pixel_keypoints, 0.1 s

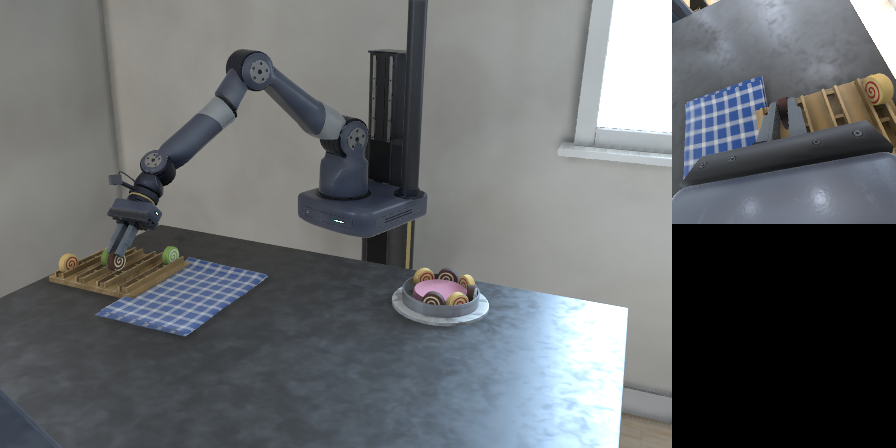R -493 60 1461, -31 86 -40, -91 -14 40, 14. Base. Camera 1376, 1 -94 -33

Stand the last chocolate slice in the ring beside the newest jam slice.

R323465495306534496297531495 B500500500
